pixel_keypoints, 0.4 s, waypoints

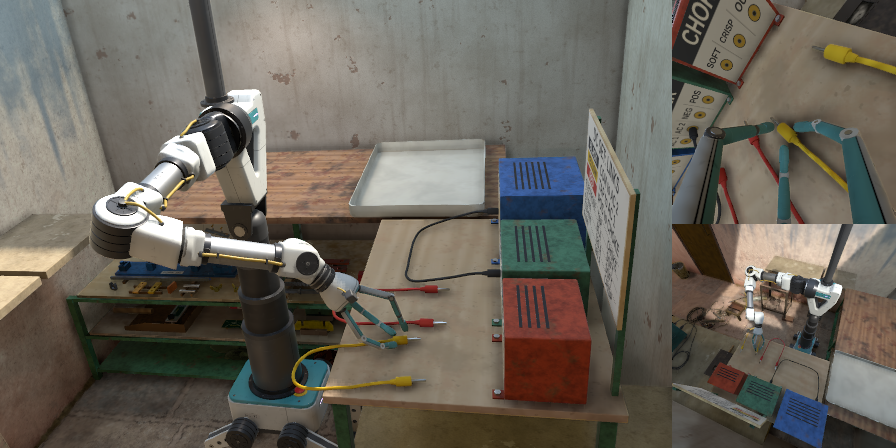R 133 246 1400, 75 60 27, -66 67 35, 35, tips 0 -24 200, 20 12 199, -21 12 199. Base. Camera 867, -11 -89 -43

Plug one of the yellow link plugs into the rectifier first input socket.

R521623504568659504553679503t500502500i500500501m500499501
